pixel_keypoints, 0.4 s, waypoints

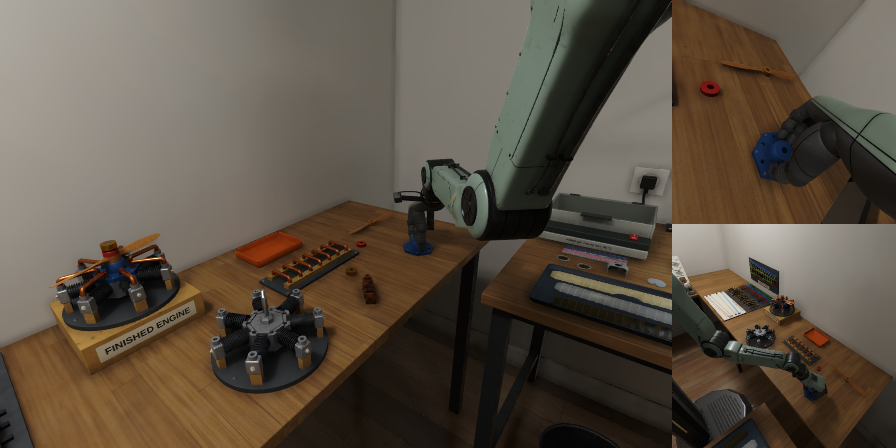R 242 49 1033, 5 92 38, 3 -38 92, 44, tips 19 24 149, 30 87 150, 8 87 149, -13 48 80. Base. Camera 475, -5 -92 -38

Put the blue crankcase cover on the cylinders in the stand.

R582466501582529506579519495t500505500i500493500m500494500r500500500 B500500500
